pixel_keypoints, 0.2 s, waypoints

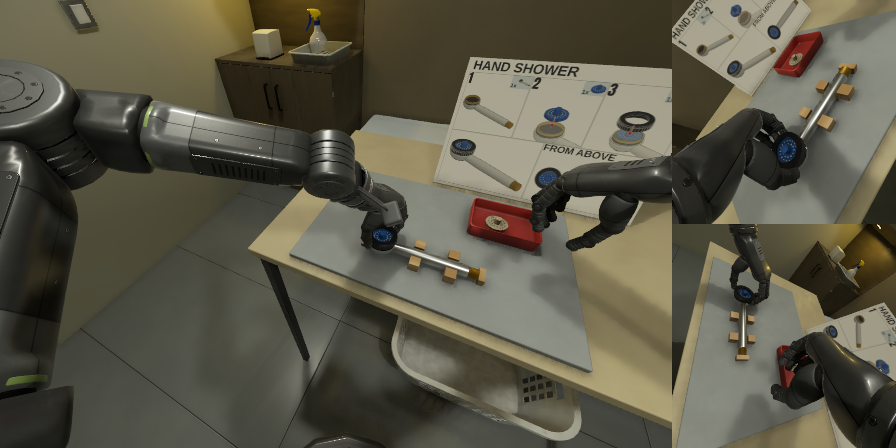R 331 13 379, 4 70 71, -53 -59 61, 30, tips 15 24 124, 20 69 125, 4 69 125, -13 69 121, -28 71 110. L 92 22 510, 4 70 71, -80 44 -40, 53, tips 14 -13 124, 21 -82 125, 4 -79 125, -12 -73 122, -28 -75 109. Base. Camera 432, -4 -70 -71

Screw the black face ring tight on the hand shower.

R779408502736526505703499497t500500500i500501501m500500500r500500500l500500500 L551443502531519519557509484t501477496i500516498m501509498r500500500l500500500 B500500500
